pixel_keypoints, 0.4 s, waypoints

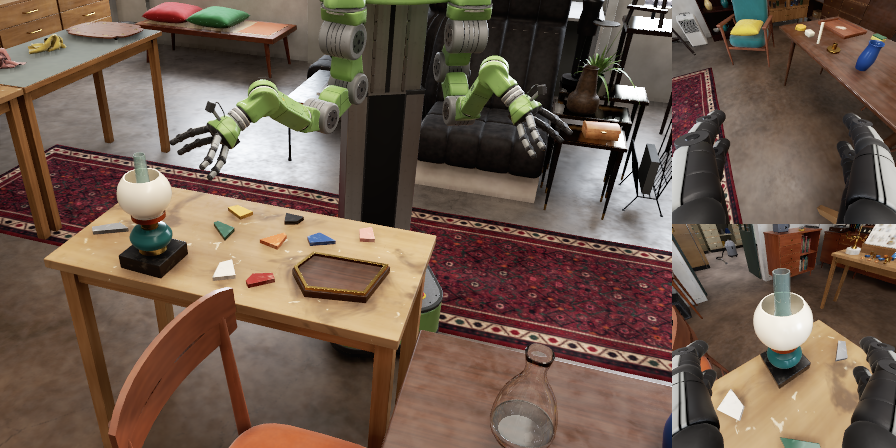R -370 -162 1575, -72 66 -21, -59 -42 69, 126, tips 19 -88 138, 18 88 138, -18 88 138, -18 -88 138. L 585 -223 1696, 57 80 -19, -70 36 -61, 126, tips 18 74 147, 18 -74 147, -18 -74 147, -18 74 147. Base. Camera 1713, 2 -86 -51

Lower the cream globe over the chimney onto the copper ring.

R391358500368418501343388501t500500500i500500500m500500500r500500500 L685327500699388500725366500 B500500500
